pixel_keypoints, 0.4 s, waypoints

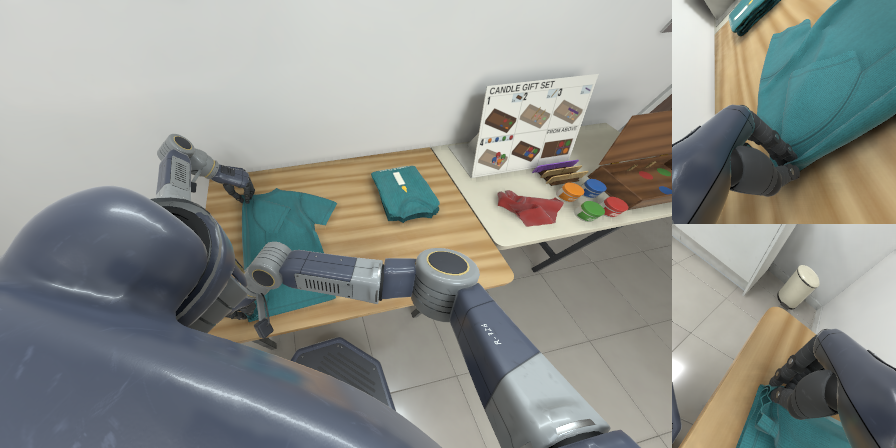R -229 225 585, 0 56 83, -98 16 -12, 0, tips 14 39 125, 22 51 126, 2 49 125, -13 47 122, -27 49 109. L -311 -85 791, -1 56 83, -98 17 -12, 0, tips 17 -37 125, 21 -52 126, 8 -50 126, -12 -47 122, -28 -49 109. Base. Head 30 56. Camera 1435, 0 -56 -83

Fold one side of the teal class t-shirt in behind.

R388612496417629499396636493t501483500i498521499m502520500r500522500l500519500 L394424498400464496415461501t498515499i499480500m496482499r499479500l499480501 B500500500 E500500
